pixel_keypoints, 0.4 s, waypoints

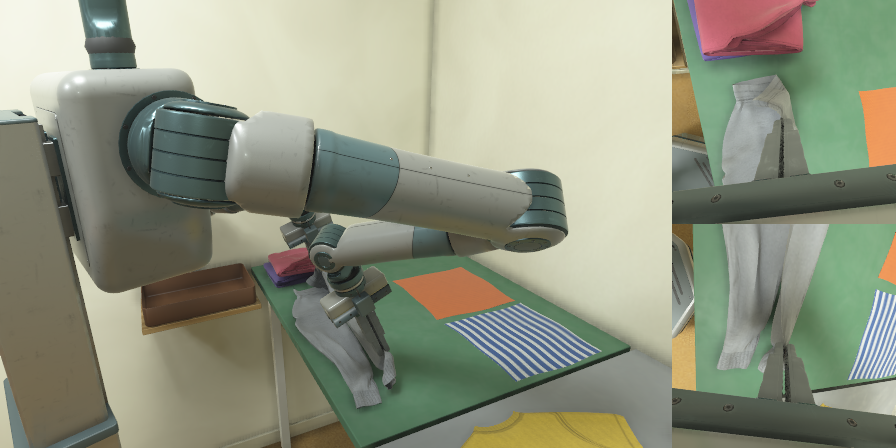R 92 254 935, 39 81 44, 83 -51 21, 4. L -42 117 1249, 23 77 59, 88 -43 21, 2. Base. Camera 1414, -3 -94 -33

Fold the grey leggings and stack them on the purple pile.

R494650486520711491530696490 L451540488468584490463587492 B500500500
